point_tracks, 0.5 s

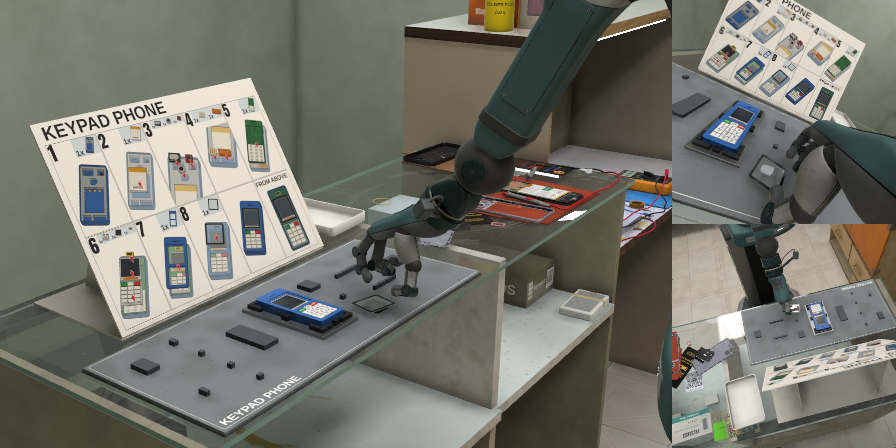R 61 93 1253, -20 96 19, -63 -27 72, 28, tips 16 17 107, 16 76 108, 7 44 74. Camera 534, -1 -94 -33
0: (398.4, 206.5, 1.230)
1: (391.2, 296.1, 1.235)
2: (368.1, 284.8, 1.270)
3: (0.016, 0.017, 0.107)
4: (0.016, 0.076, 0.108)
5: (0.007, 0.044, 0.074)

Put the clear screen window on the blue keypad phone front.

0: (393.7, 213.9, 1.229)
1: (385.9, 303.7, 1.233)
2: (363.0, 292.3, 1.267)
